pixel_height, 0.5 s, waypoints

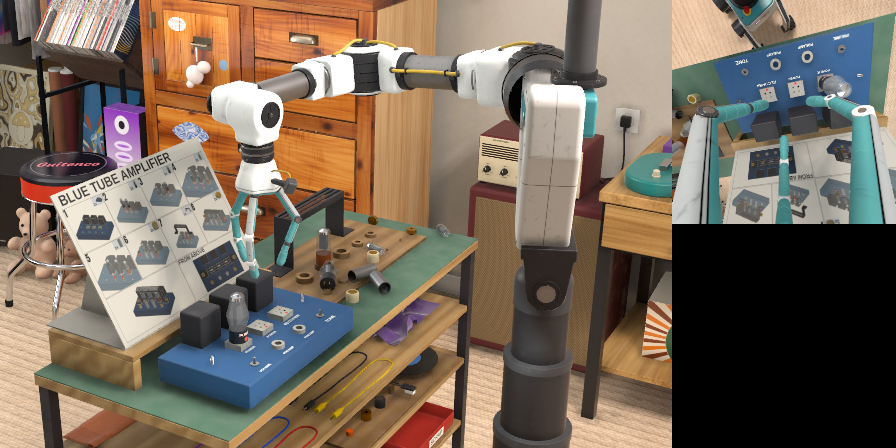R -132 810 1860, 2 100 1, -95 2 -30, 69, tips 0 -34 199, 39 23 200, -39 23 200. Base. Camera 992, 0 37 93, 100 -1 0

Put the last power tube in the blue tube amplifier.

R308244129507526490499t500499499i501500499m500500500 B500500500
